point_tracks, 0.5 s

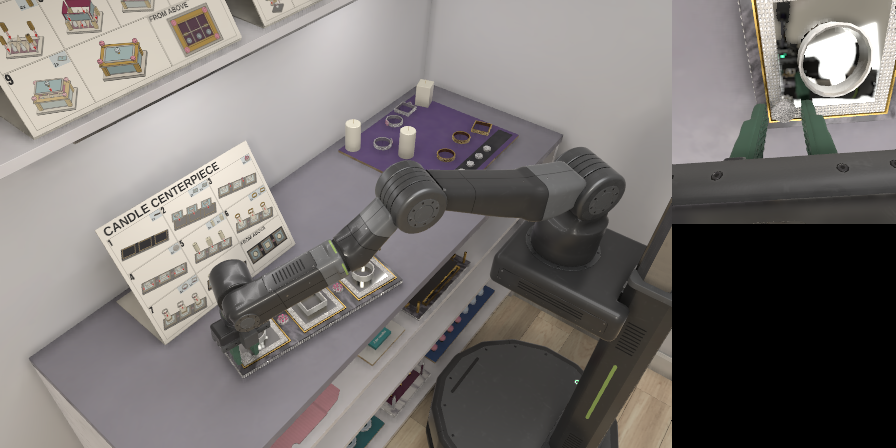R -192 276 1267, 1 73 68, 80 -41 43, 31. Base. Camera 1107, -1 -73 -68
0: (238.1, 317.6, 1.184)
1: (234.4, 358.5, 1.256)
2: (255.1, 346.4, 1.278)
base: (0.000, 0.000, 0.000)

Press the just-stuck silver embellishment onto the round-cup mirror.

0: (247.0, 311.3, 1.189)
1: (242.8, 352.5, 1.260)
2: (263.3, 340.5, 1.282)
